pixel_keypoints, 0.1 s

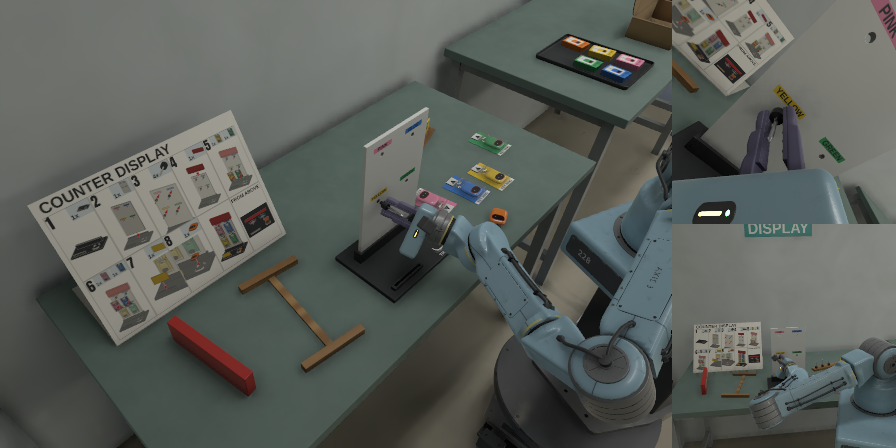R 109 -38 1013, -88 -43 20, 35 -87 -35, 14. Base. Camera 850, 0 -71 -70

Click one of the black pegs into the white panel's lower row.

R607506506549475504554461509 B500500500
